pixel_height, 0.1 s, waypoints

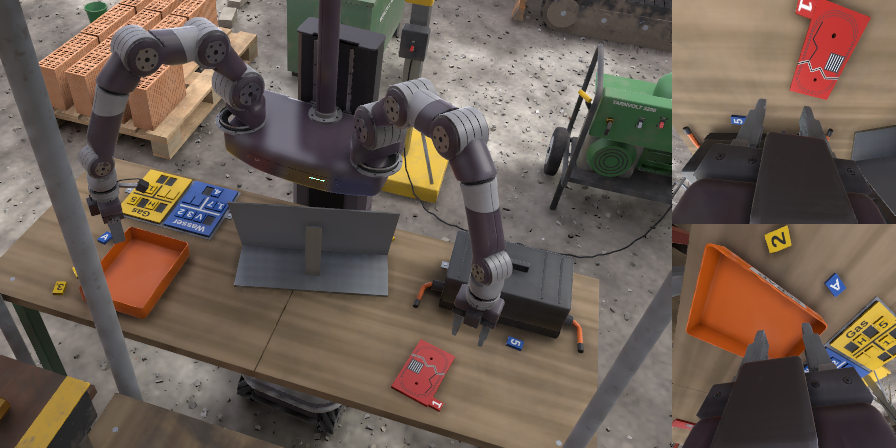R -502 1145 1142, 0 100 1, -45 -1 89, 50. L 353 1146 854, -1 100 0, -89 -1 46, 50. Base. Camera 1270, 3 69 72, 100 -5 0

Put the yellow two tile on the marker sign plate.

R115229124500500500500 L468332124500501500500 B513512548
